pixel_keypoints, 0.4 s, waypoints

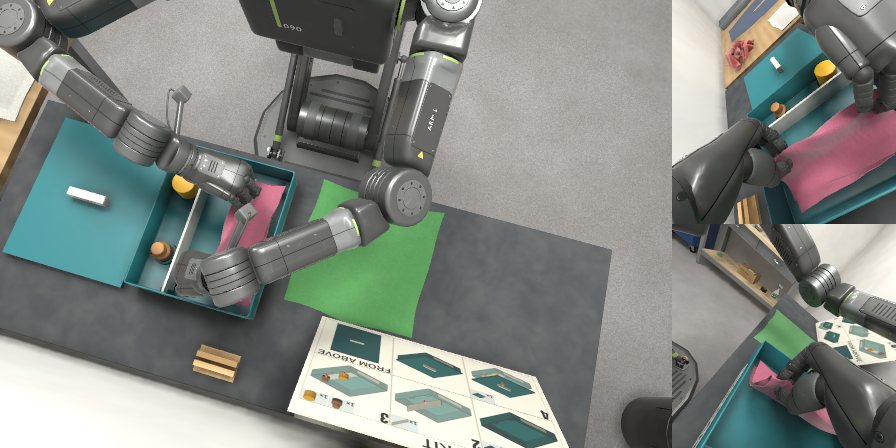R -174 -72 959, 18 30 94, 94 21 -25, 0, tips 15 39 123, 22 52 126, 4 52 123, -13 47 122, -28 49 109. L -222 92 915, 13 28 95, 95 23 -20, 0, tips 16 -45 122, 20 -60 125, 4 -56 125, -13 -54 122, -28 -57 110. Base. Camera 982, 0 -25 -97

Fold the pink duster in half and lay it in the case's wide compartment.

R372409542393445537402448537t501514494i498488495m500500500r500501500l500500500 L342549545374571539364567539t501488495i500507498m500503499r500500500l500500500 B500501500
